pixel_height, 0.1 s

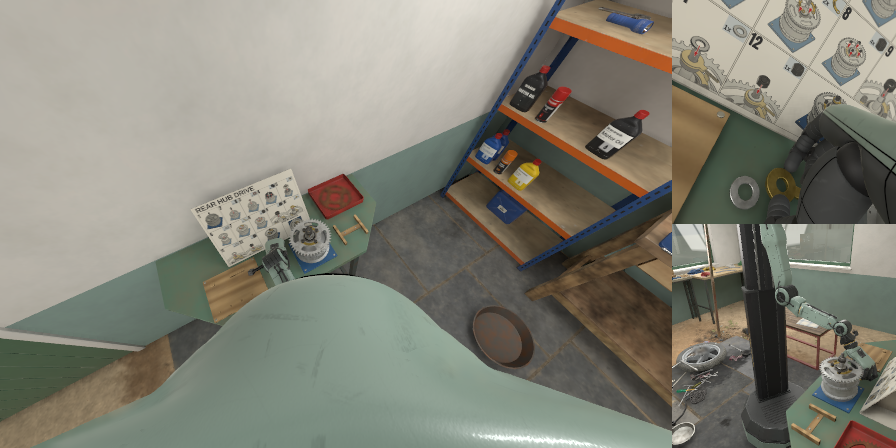R -269 991 433, 0 100 0, -31 0 95, 17, tips 23 30 129, 23 80 130, 8 52 85, -13 49 75. Base. Head -3 58. Camera 992, 0 85 53, 100 0 0

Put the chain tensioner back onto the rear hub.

R276257009500500500485t500504499i501494498m500500496r500500497 B500500500
